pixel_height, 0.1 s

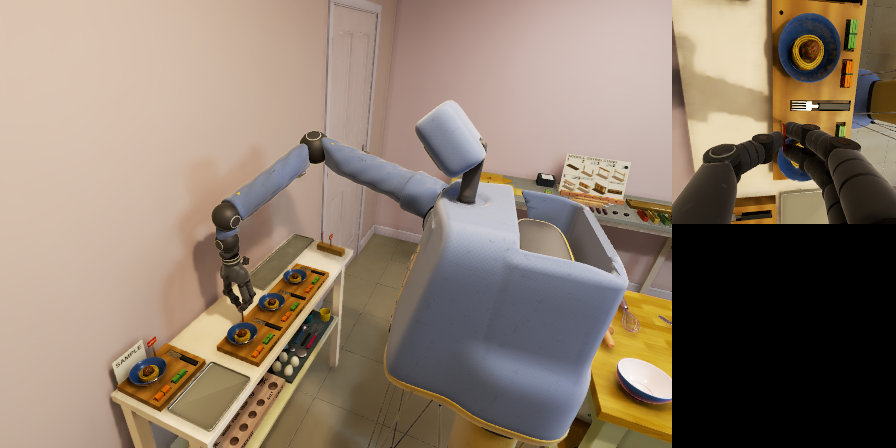R -305 881 1047, 10 99 -2, 90 -10 -43, 0, tips 0 -11 176, 15 9 178, -15 10 178. Base. Camera 994, 2 46 89, 100 -5 0

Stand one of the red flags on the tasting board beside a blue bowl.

R240304108t500514494i500488495m500489495
